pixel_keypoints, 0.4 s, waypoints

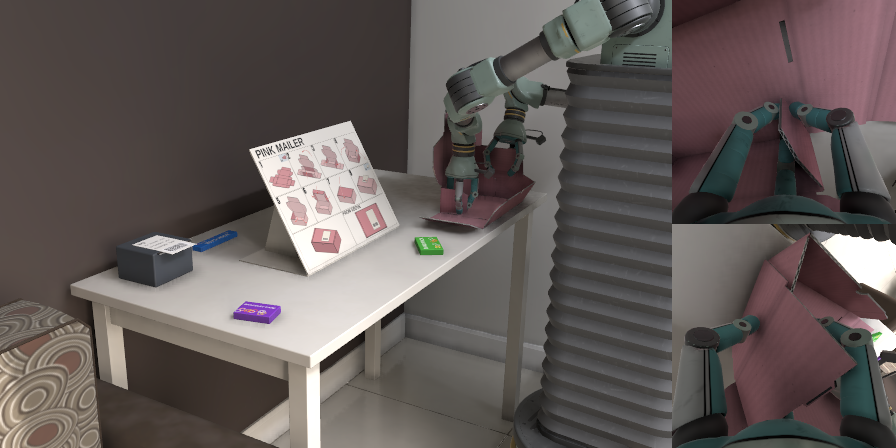R 479 -150 2236, -22 97 -7, -48 -17 -86, 53, tips 0 -40 147, 28 16 145, -27 16 146. L 341 -44 2133, 0 95 30, -29 29 -91, 1, tips 0 15 145, 5 2 145, -5 2 145. Base. Camera 1373, 0 -95 -30

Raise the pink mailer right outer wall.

R675355503671420505663408499t500495500i510506501m490506501 L625420501622486499623481503t500485493i478508486m522508486
